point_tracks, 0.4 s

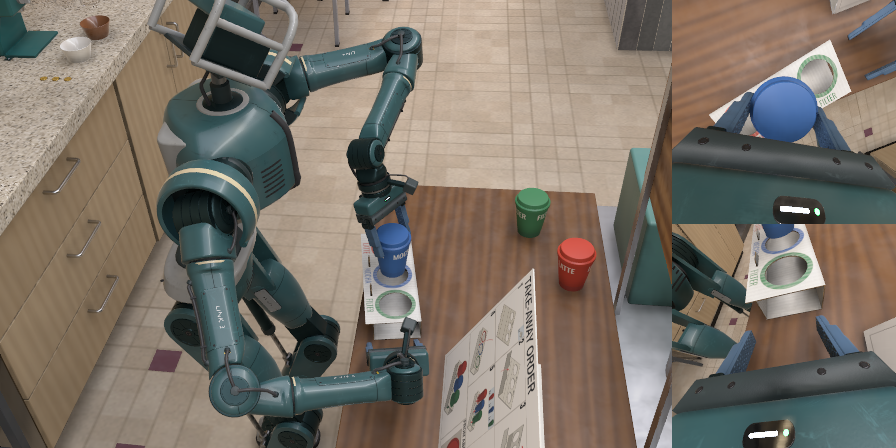R 116 251 1579, -3 -15 99, 100 -6 2, 85. L 120 36 1663, 29 86 43, -67 50 -54, 81. Base. Camera 1250, -6 -77 -64
0: (398.8, 365.5, 1.461)
1: (366.4, 348.0, 1.578)
2: (417.8, 344.5, 1.581)
10: (376.2, 190.8, 1.611)
11: (375.9, 251.9, 1.636)
12: (405.7, 227.9, 1.690)
base: (0.000, 0.000, 0.000)

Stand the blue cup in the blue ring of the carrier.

0: (398.8, 365.5, 1.461)
1: (366.4, 348.0, 1.578)
2: (417.7, 344.5, 1.581)
10: (377.0, 204.8, 1.638)
11: (377.6, 264.0, 1.664)
12: (405.2, 241.3, 1.715)
